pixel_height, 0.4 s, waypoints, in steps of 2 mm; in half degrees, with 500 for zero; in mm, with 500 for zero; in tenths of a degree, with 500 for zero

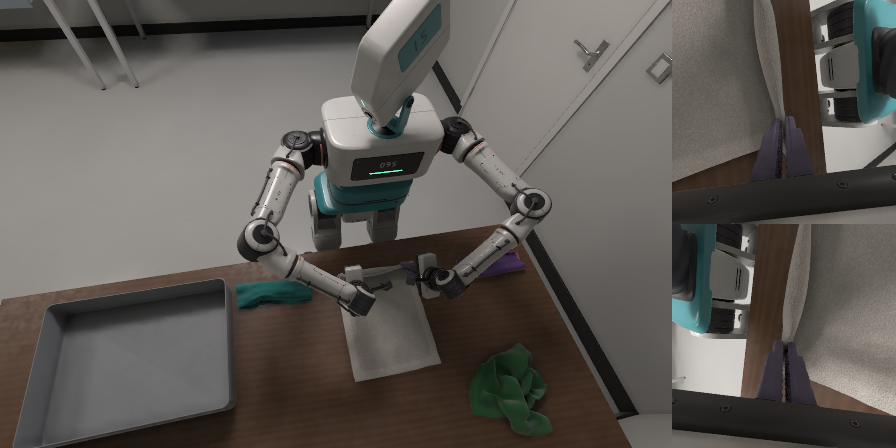R 113 1033 415, -1 81 59, 16 58 -80, 5. L 304 1033 455, -22 81 55, -16 -58 80, 6. Base. Camera 1888, 5 86 51, 100 -6 0

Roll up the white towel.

R350281424525500505495 L405271424526500505501 B500500500
